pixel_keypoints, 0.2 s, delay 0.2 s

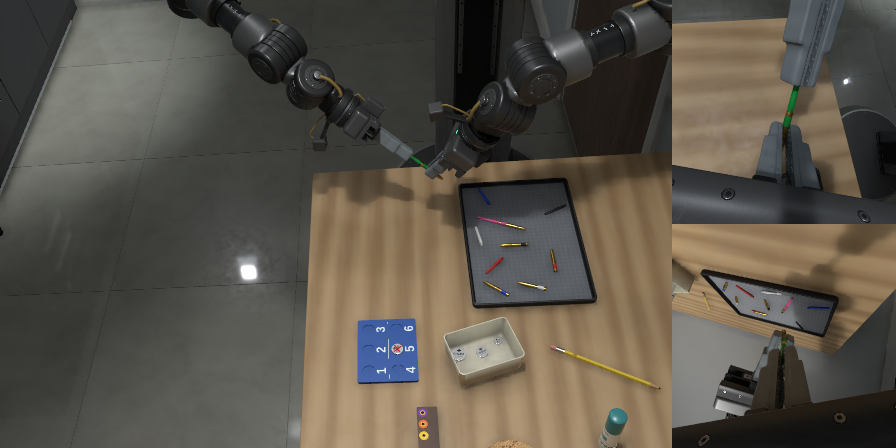R 124 -130 1366, 82 55 18, 4 -36 93, 4. L 178 -100 1369, -45 41 80, 37 -73 58, 6. Camera 1106, -10 -65 -75

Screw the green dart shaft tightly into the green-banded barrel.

R514335500564397506569386494 L635367500597410499594422501
